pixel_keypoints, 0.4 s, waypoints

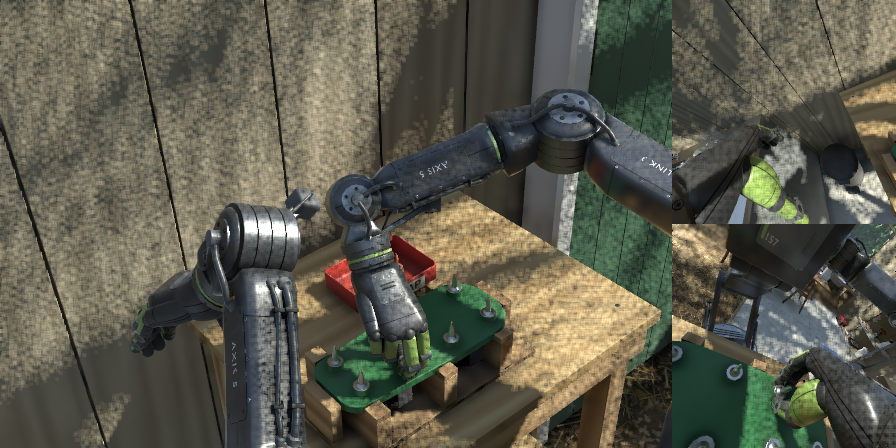R 91 178 1163, 7 81 59, 40 51 -76, 13, tips 15 32 124, 23 61 125, 5 58 124, -10 42 56, -22 41 51. L -140 138 951, 6 81 59, 85 27 -46, 96, tips 15 12 123, 21 -106 124, 4 -106 125, -13 -107 122, -28 -104 102. Base. Camera 918, -6 -81 -59

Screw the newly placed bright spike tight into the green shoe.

R565598499569694495566710503t502522492i499490497m500493497r500499501l501499501 L353560499413718499330664499 B499499500
